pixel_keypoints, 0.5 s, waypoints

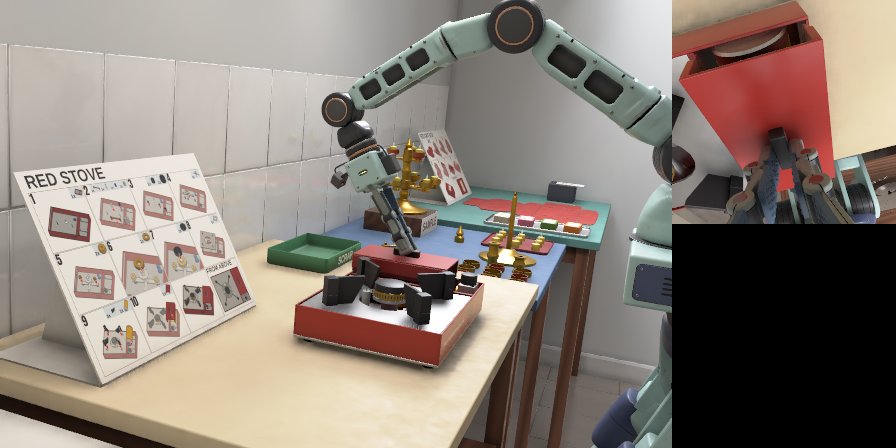R 131 36 1377, 42 91 -2, 37 -15 92, 13. Base. Camera 1236, 8 -98 -19

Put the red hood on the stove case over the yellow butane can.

R541450501565537506568534497 B500500500
